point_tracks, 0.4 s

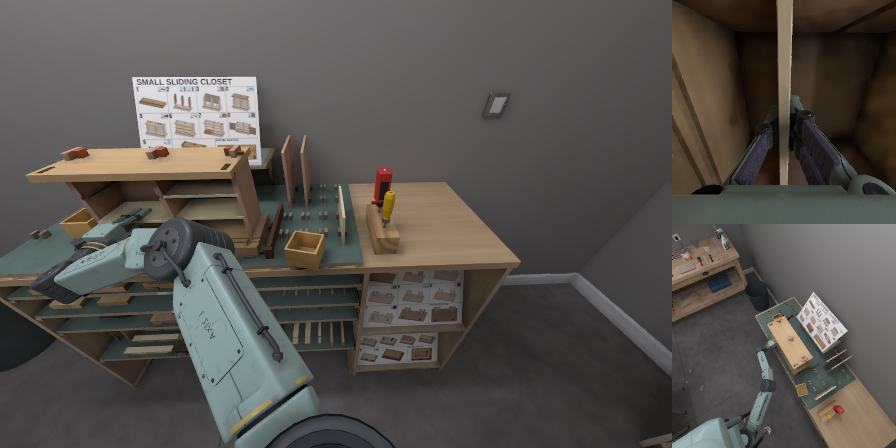R -575 -26 664, -4 -60 80, 0 -80 -60, 8. Base. Camera 508, 0 -80 -60
0: (110.5, 241.2, 0.569)
1: (143.5, 218.1, 0.673)
2: (138.5, 210.2, 0.656)
base: (0.000, 0.000, 0.000)

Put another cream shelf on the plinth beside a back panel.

0: (113.0, 239.0, 0.576)
1: (144.6, 215.3, 0.677)
2: (141.1, 209.8, 0.665)
